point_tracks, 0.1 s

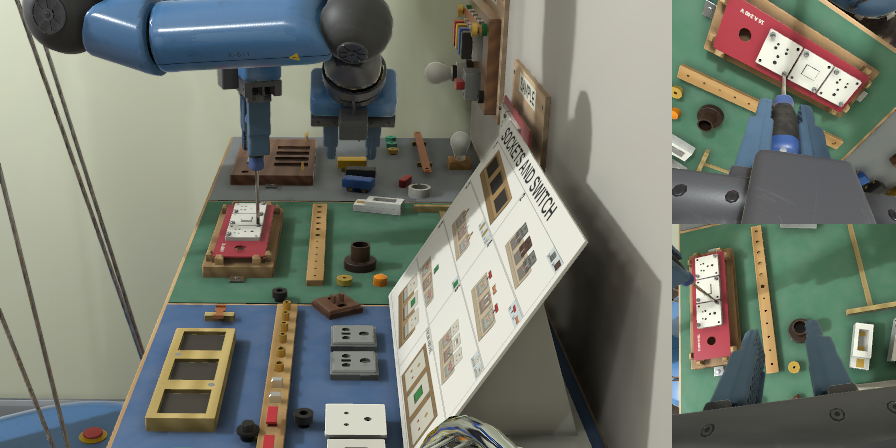R 18 -96 1247, -1 48 88, 100 1 0, 37. L -107 -107 1374, -1 94 34, -31 -32 89, 22. Base. Camera 510, 1 -94 -34
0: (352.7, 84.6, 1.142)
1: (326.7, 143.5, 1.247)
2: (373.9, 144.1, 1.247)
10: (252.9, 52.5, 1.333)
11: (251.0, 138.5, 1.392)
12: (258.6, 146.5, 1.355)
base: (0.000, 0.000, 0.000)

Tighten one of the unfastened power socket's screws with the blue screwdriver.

0: (353.0, 84.9, 1.142)
1: (326.9, 143.7, 1.247)
2: (374.1, 144.3, 1.247)
10: (253.0, 49.5, 1.333)
11: (251.7, 138.0, 1.381)
12: (258.1, 141.4, 1.364)
